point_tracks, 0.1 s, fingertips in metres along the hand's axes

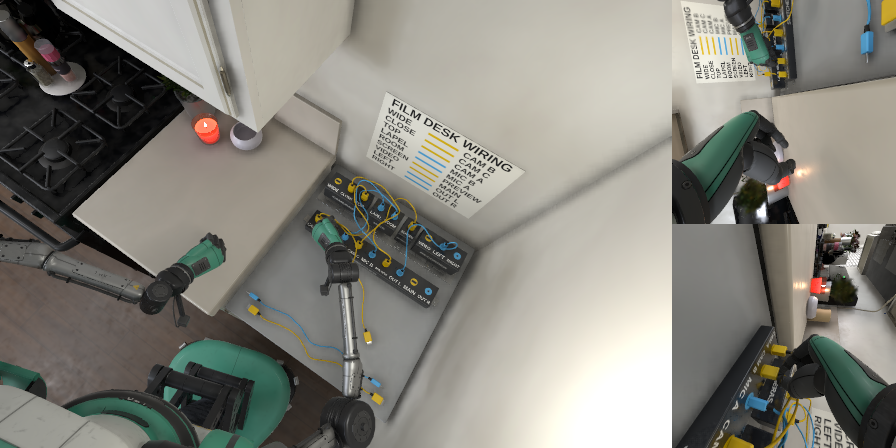R -8 7 1028, 34 -36 87, -84 -54 11, 0, tips 13 44 124, 15 60 126, 7 45 62, -10 43 56, -22 42 51. L -338 56 908, -30 -43 85, -94 28 -19, 10, tips 15 -29 124, 15 -64 126, 6 -44 74, -10 -40 66, -21 -39 59. Base. Camera 1028, 8 -35 -93
0: (316.8, 241.4, 0.924)
1: (335.0, 227.2, 1.027)
2: (329.5, 223.7, 1.029)
3 thumb: (0.013, 0.044, 0.124)
4 index: (0.015, 0.060, 0.126)
5 middle: (0.007, 0.045, 0.062)
6 ring: (-0.010, 0.043, 0.056)
7 little: (-0.022, 0.042, 0.051)
10: (208.0, 268.2, 0.806)
11: (203.2, 245.5, 0.905)
12: (214.4, 242.3, 0.911)
13 thumb: (0.015, -0.029, 0.124)
14 index: (0.015, -0.064, 0.126)
15 middle: (0.006, -0.044, 0.074)
16 ring: (-0.010, -0.040, 0.066)
17 little: (-0.021, -0.039, 0.059)
base: (0.000, 0.000, 0.000)

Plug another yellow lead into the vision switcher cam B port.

0: (318.8, 243.2, 0.936)
1: (336.8, 229.8, 1.040)
2: (331.3, 226.3, 1.043)
3 thumb: (0.016, 0.058, 0.118)
4 index: (0.019, 0.043, 0.120)
6 ring: (-0.010, 0.044, 0.055)
7 little: (-0.021, 0.042, 0.051)
10: (209.1, 267.5, 0.807)
11: (204.1, 245.0, 0.906)
12: (215.2, 241.8, 0.912)
14 index: (0.015, -0.065, 0.125)
16 ring: (-0.010, -0.041, 0.065)
17 little: (-0.021, -0.040, 0.059)
